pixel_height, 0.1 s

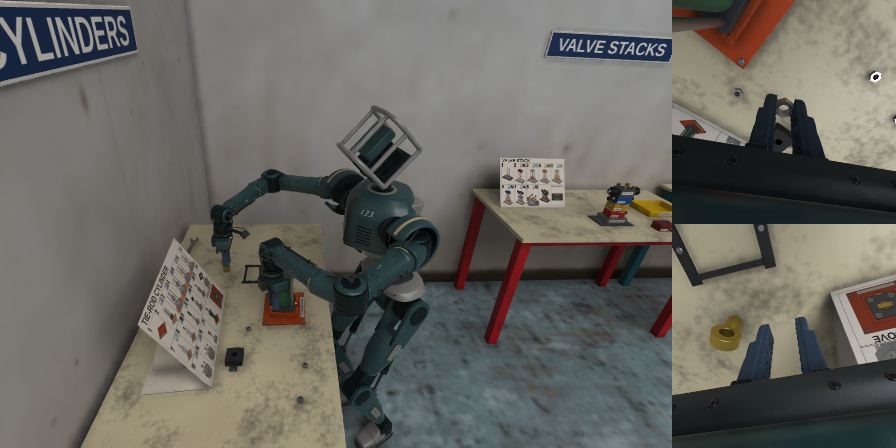R -382 857 1213, 0 100 0, 11 0 -99, 25. L -158 822 940, 0 100 0, 56 0 -83, 16. Base. Camera 967, 2 48 88, 100 -5 0

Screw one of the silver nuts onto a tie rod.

R226260110 L273290190500483499497 B500500500
